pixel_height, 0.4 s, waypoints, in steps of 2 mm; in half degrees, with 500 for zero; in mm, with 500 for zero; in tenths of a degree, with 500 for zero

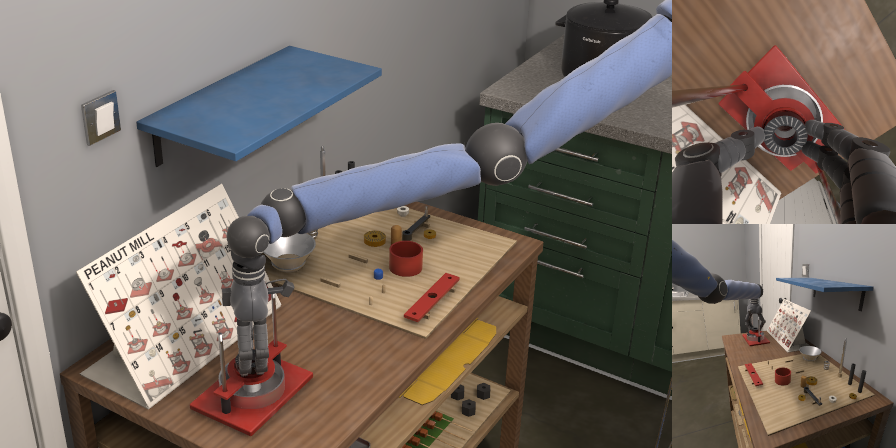R -180 1232 1602, -4 100 -1, 20 0 -98, 49, tips 0 -36 176, 15 36 178, -15 35 178. Base. Camera 2129, -1 51 86, 100 1 0

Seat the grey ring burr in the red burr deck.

R249356446500500500485t500515496i500487497m500487497 B500500500
